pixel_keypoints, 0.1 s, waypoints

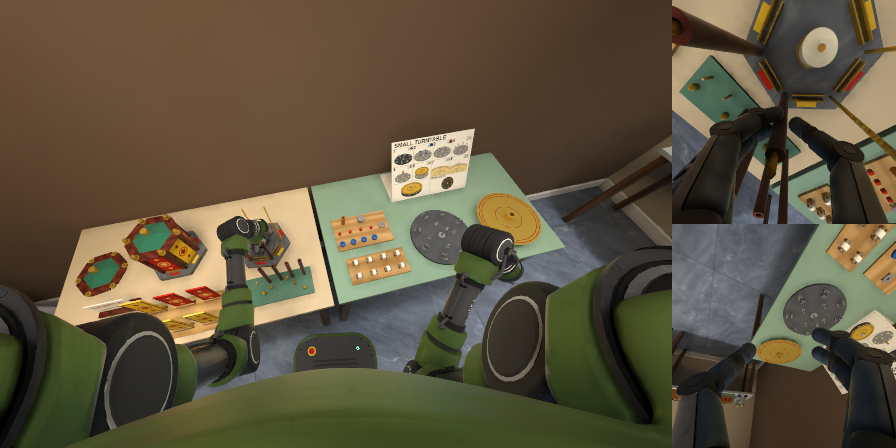R 437 122 694, 28 17 94, -75 -57 33, 61, tips 0 -40 145, 12 38 147, -12 38 147. L -287 89 958, -3 54 84, 50 -72 47, 10, tips 0 14 145, 12 -9 146, -12 -18 147. Base. Head -3 60. Camera 1823, 0 -50 -87

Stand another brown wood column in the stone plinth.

R662560499663575497633547502t500499500i500500500m500500500 L413491401426511417418526406t500508500i500487501m500496500 B500499499 E500499
